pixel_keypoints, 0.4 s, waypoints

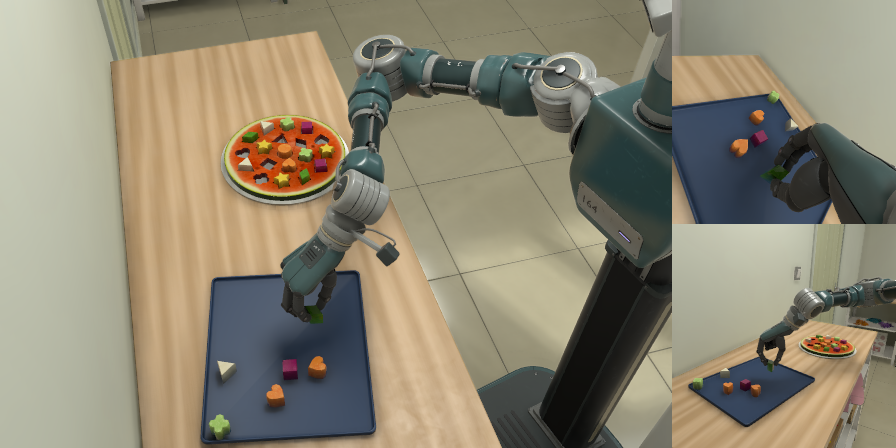R -41 143 1188, 0 68 73, -83 41 -38, 15, tips 15 31 124, 23 61 125, 6 60 125, -10 43 56, -22 42 51. Base. Camera 1067, 0 -67 -74

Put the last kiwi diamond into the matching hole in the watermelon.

R469455587477521578466527585t501511497i499495498m500494497r500500500l501499501 B500500500
